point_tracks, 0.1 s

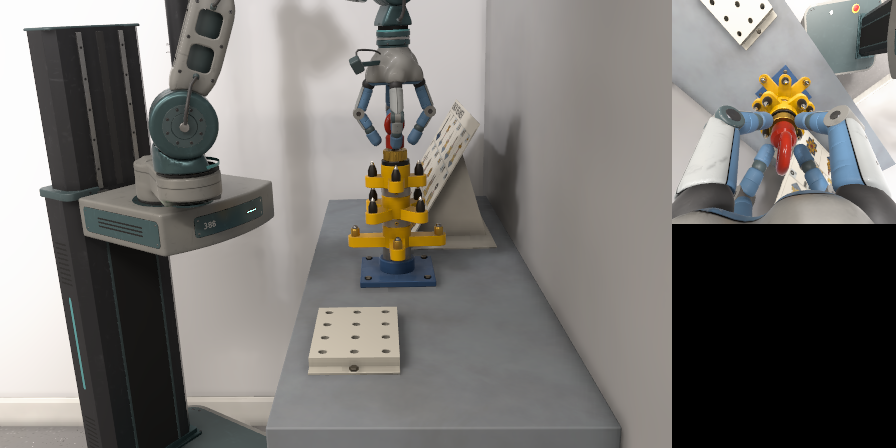R 107 -161 1254, 4 96 29, 0 -29 96, 47, tips 0 -33 158, 33 0 157, 0 33 157, -33 0 158. Base. Camera 482, -4 -96 -29
0: (392.6, 68.0, 1.220)
1: (395.1, 138.2, 1.222)
2: (392.0, 132.2, 1.286)
3: (0.000, -0.033, 0.158)
4: (0.033, 0.000, 0.157)
5: (0.000, 0.033, 0.157)
6: (-0.033, 0.000, 0.158)
base: (0.000, 0.000, 0.000)

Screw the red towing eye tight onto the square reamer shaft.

0: (392.6, 68.1, 1.220)
1: (403.5, 137.5, 1.225)
2: (384.1, 132.9, 1.283)
6: (-0.033, 0.000, 0.157)
